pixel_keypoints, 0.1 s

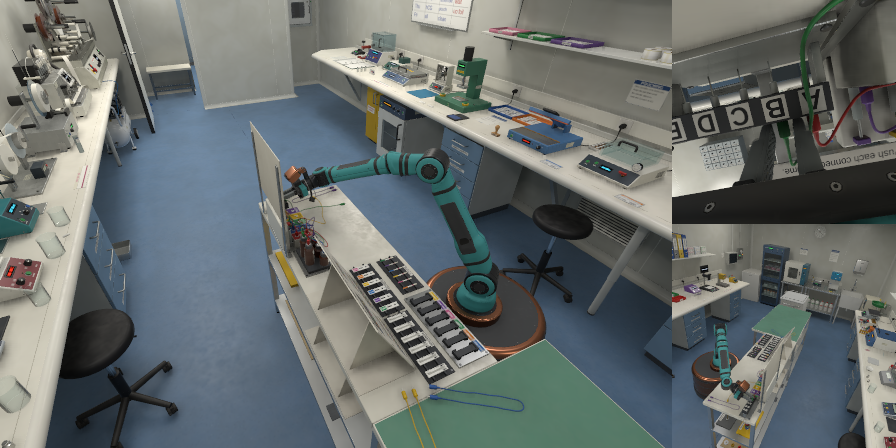R -263 -131 1716, -88 45 -16, 41 53 -74, 20. Camera 981, -1 -81 -59

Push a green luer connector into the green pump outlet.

R468441499445454499447460499
